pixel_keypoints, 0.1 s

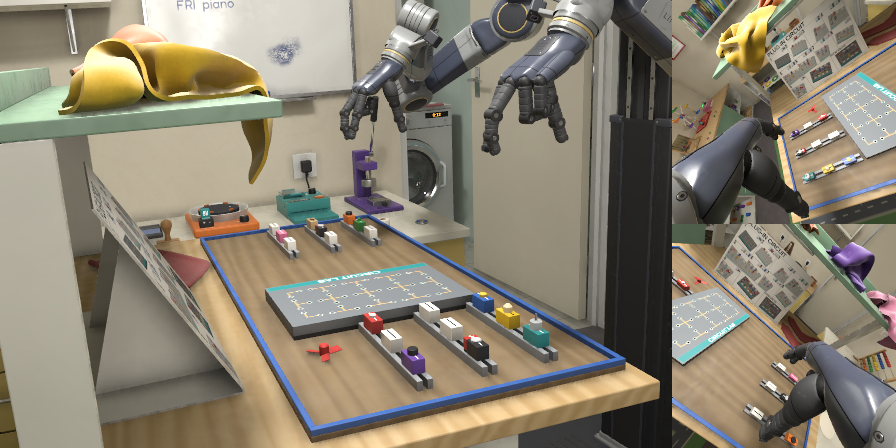R 81 -188 1405, 6 97 24, -91 16 -39, 96, tips 15 -12 123, 23 106 124, 6 106 125, -10 40 67, -21 39 60. L 257 -114 948, 6 97 24, 91 -16 39, 96, tips 15 12 123, 23 -106 124, 6 -106 125, -10 -40 66, -21 -39 60. Base. Camera 424, -6 -97 -24

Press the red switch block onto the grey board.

R537267500564354500513362500t500500500i499500500m499500500r500500500l500500501 L690236500723365500654378500t500500500i499500500m500500500r500500500l500500501 B536544481
